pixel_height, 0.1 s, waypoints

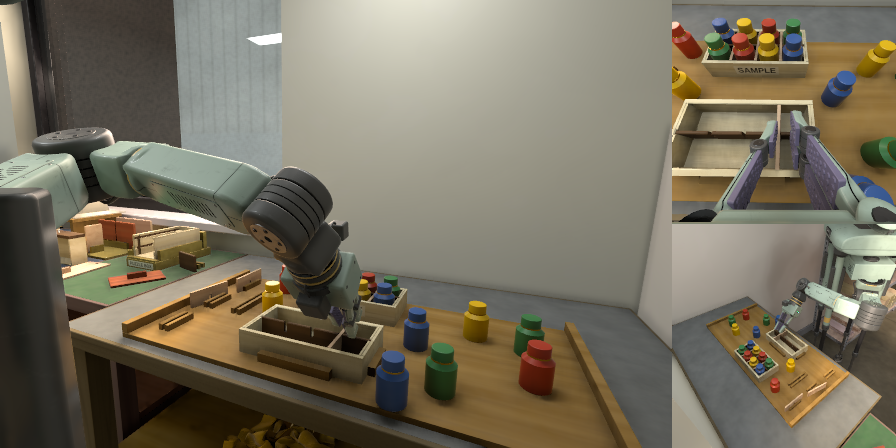R 17 231 499, 26 74 62, 92 0 -38, 16. Base. Camera 310, 0 17 99, 100 -2 0

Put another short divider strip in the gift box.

R315300091499500499508 B500500500
